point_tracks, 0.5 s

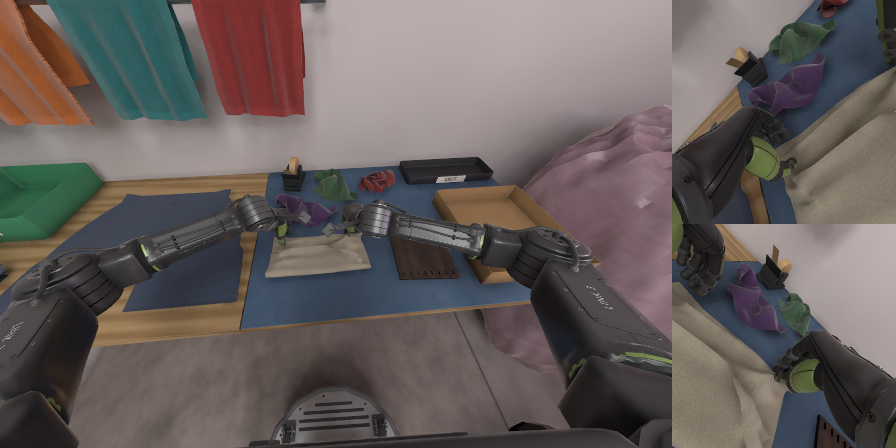R 40 22 695, -3 56 83, -26 -80 54, 0, tips 15 41 125, 23 50 125, 4 50 126, -13 47 122, -28 49 109. L -158 39 695, -1 70 72, -2 72 -70, 31, tips 15 -24 124, 21 -70 125, 4 -70 125, -13 -70 122, -28 -73 109. Base. Head -3 46. Camera 1344, 0 -69 -72
0: (351.3, 205.8, 0.596)
1: (348.9, 232.6, 0.690)
2: (347.0, 227.4, 0.701)
3: (0.015, 0.041, 0.125)
4: (0.023, 0.050, 0.125)
5: (0.004, 0.050, 0.126)
6: (-0.013, 0.047, 0.122)
7: (-0.028, 0.049, 0.109)
10: (277.2, 206.7, 0.609)
11: (282.4, 242.1, 0.677)
12: (285.4, 229.6, 0.713)
13: (0.015, -0.024, 0.124)
14: (0.021, -0.070, 0.125)
15: (0.004, -0.070, 0.125)
16: (-0.013, -0.070, 0.122)
17: (-0.028, -0.073, 0.109)
base: (0.000, 0.000, 0.000)
head: (-0.051, 0.805)

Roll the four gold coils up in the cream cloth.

0: (351.3, 205.8, 0.596)
1: (348.9, 232.6, 0.690)
2: (347.0, 227.3, 0.701)
3: (0.017, 0.063, 0.116)
4: (0.020, 0.039, 0.121)
5: (0.005, 0.043, 0.123)
7: (-0.028, 0.050, 0.109)
10: (277.7, 210.2, 0.619)
11: (283.2, 244.6, 0.688)
12: (286.1, 232.0, 0.724)
13: (0.015, -0.023, 0.124)
17: (-0.027, -0.073, 0.109)
